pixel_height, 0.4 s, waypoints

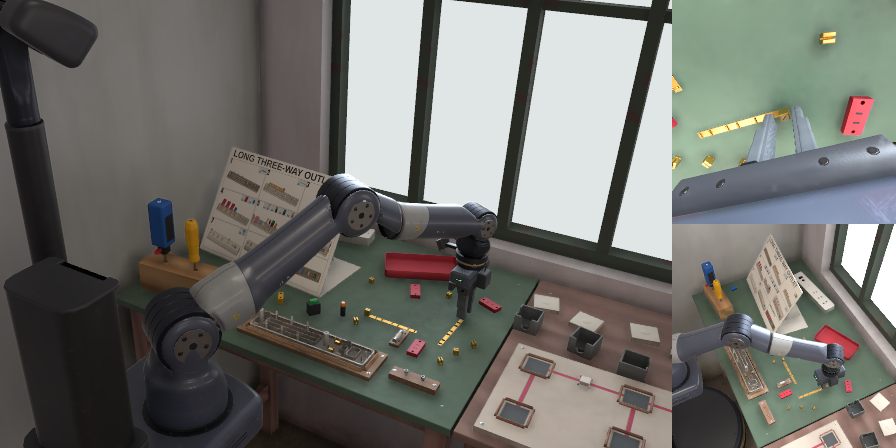R 314 856 1289, 0 100 0, 56 0 83, 21. Base. Camera 882, 1 45 89, 100 -3 0

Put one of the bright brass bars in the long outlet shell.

R464309026500500500486
